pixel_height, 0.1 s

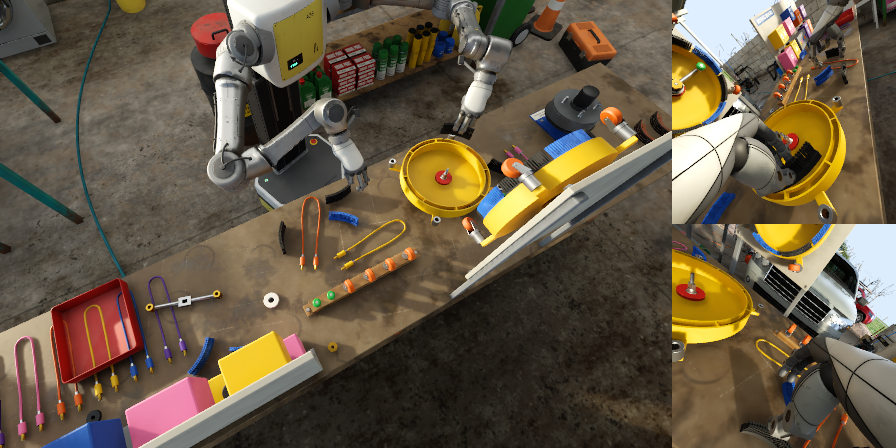R 61 899 612, 2 100 -1, 53 -1 -85, 58, tips 12 13 134, 26 88 136, 7 88 135, -11 43 71. L 419 853 791, -1 100 -2, 34 3 94, 5, tips 17 -41 134, 26 -63 135, 7 -61 135, -11 -47 60. Base. Camera 1024, 0 90 44, 100 0 0

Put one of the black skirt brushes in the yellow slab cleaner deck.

R342181111501503501501t500500500i500500500m500500500r500500500 L459125171500500500495t501481493i498509496m499511494r500500500
